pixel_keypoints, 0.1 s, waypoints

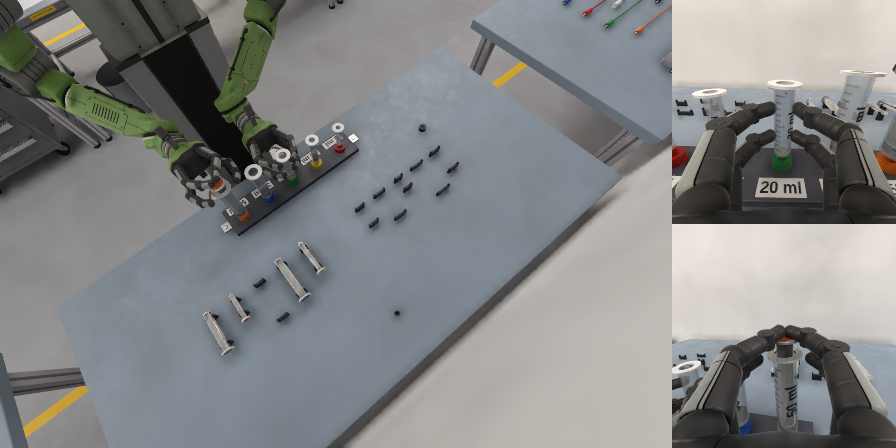R -239 -79 606, 71 53 -46, -67 71 -22, 0, tips 19 -5 146, 18 8 147, -18 34 147, -18 -34 147. L -116 -136 708, 61 71 -35, -79 59 -18, 16, tips 19 16 145, 18 -16 145, -18 -17 145, -18 15 145. Base. Camera 675, -7 -37 -93

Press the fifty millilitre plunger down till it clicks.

R346394467381426468372440466t499504498i500494498m500500500r500500500 L424367505448418510455410506t500484493i500526487m500524489r500475488 B500500500
